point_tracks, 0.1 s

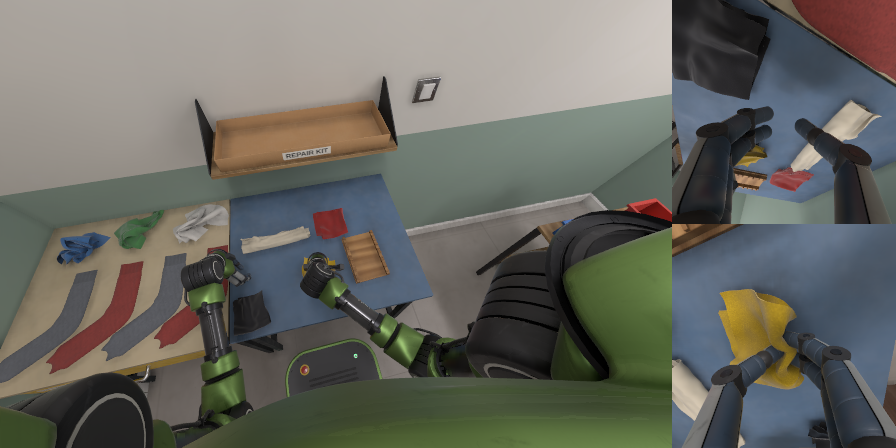R -60 192 890, -2 46 89, 8 89 -45, 0, tips 0 -7 145, 12 6 147, -12 6 147. L -323 166 836, 21 39 89, -55 -71 44, 24, tips 0 21 146, 12 -20 146, -12 -20 146. Base. Camera 1690, 0 -53 -85
0: (316.9, 265.4, 0.783)
1: (318.4, 272.6, 0.895)
2: (318.7, 277.9, 0.886)
3: (0.000, -0.007, 0.145)
4: (0.012, 0.006, 0.147)
5: (-0.012, 0.006, 0.147)
10: (219.1, 262.4, 0.729)
11: (239.0, 266.1, 0.846)
12: (243.8, 276.2, 0.826)
13: (0.000, 0.021, 0.146)
14: (0.012, -0.020, 0.146)
15: (-0.012, -0.020, 0.146)
base: (0.000, 0.000, 0.000)

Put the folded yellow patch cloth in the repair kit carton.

0: (316.7, 264.7, 0.779)
1: (318.2, 271.8, 0.890)
2: (318.5, 277.2, 0.881)
3: (0.000, 0.020, 0.128)
4: (0.012, -0.018, 0.134)
5: (-0.012, -0.018, 0.134)
10: (219.1, 262.4, 0.729)
11: (239.0, 266.0, 0.846)
12: (243.8, 276.2, 0.826)
13: (0.000, 0.022, 0.146)
